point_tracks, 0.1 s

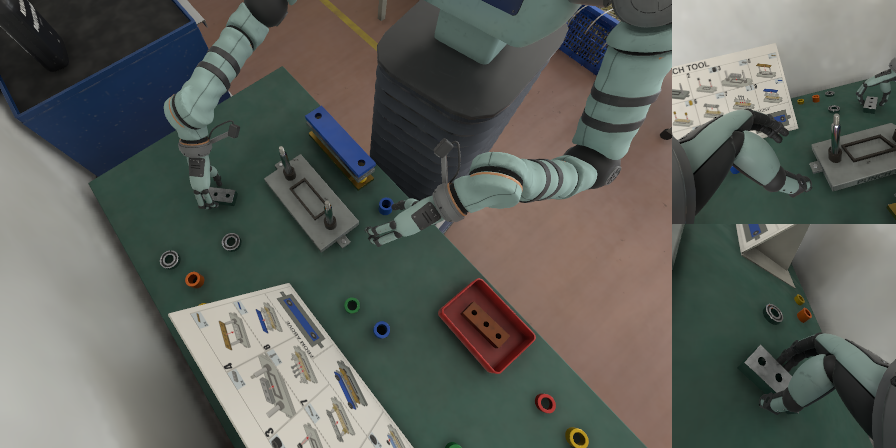R -286 -71 813, 5 36 93, -15 92 -35, 42, tips 13 10 105, 20 65 105, 6 65 105. L 89 -8 636, -43 0 90, 67 -67 32, 60, tips 13 -3 104, 20 -75 105, 5 -75 106. Base. Camera 1560, -5 -36 -93
0: (192.4, 167.0, 0.702)
1: (217.9, 181.4, 0.824)
2: (210.7, 204.8, 0.803)
3: (0.013, 0.010, 0.105)
4: (0.020, 0.065, 0.105)
5: (0.006, 0.065, 0.105)
10: (426.4, 217.7, 0.528)
11: (396.2, 204.8, 0.649)
12: (369.4, 233.4, 0.623)
13: (0.013, -0.003, 0.104)
14: (0.020, -0.075, 0.105)
15: (0.005, -0.075, 0.106)
base: (0.000, 0.000, 0.000)

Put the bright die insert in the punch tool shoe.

0: (192.4, 167.0, 0.702)
1: (217.5, 182.7, 0.823)
2: (211.2, 203.3, 0.804)
3: (0.013, 0.013, 0.105)
4: (0.020, 0.060, 0.105)
5: (0.006, 0.060, 0.105)
10: (426.3, 217.8, 0.528)
11: (396.2, 204.8, 0.649)
12: (369.3, 233.5, 0.623)
13: (0.012, -0.003, 0.104)
14: (0.020, -0.076, 0.106)
15: (0.005, -0.076, 0.106)
